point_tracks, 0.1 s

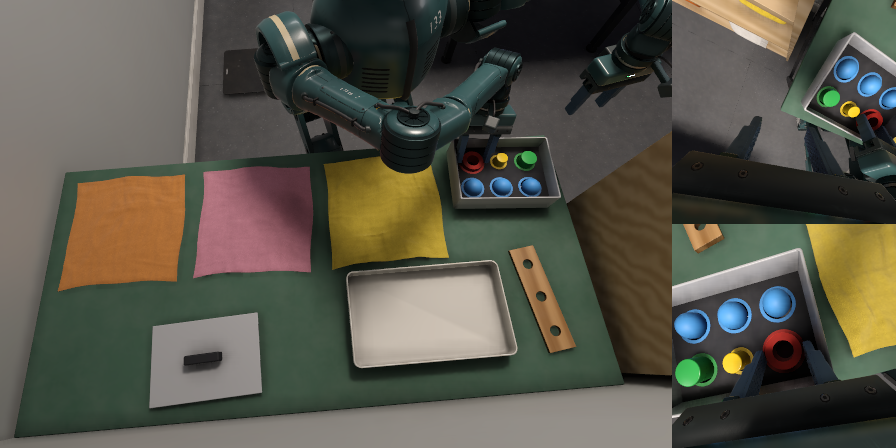R 322 -158 862, 1 70 71, -100 -1 2, 52. L 527 -252 770, 2 35 94, -96 26 -8, 60. Base. Camera 798, -1 -34 -94
0: (486.7, 108.4, 0.777)
1: (487.7, 155.6, 0.861)
2: (456.7, 155.5, 0.863)
10: (628.1, 58.9, 0.658)
11: (568.8, 107.3, 0.767)
12: (603.5, 98.4, 0.774)
base: (0.000, 0.000, 0.000)

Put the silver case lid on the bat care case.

0: (491.8, 99.3, 0.749)
1: (492.4, 149.0, 0.834)
2: (460.4, 148.9, 0.836)
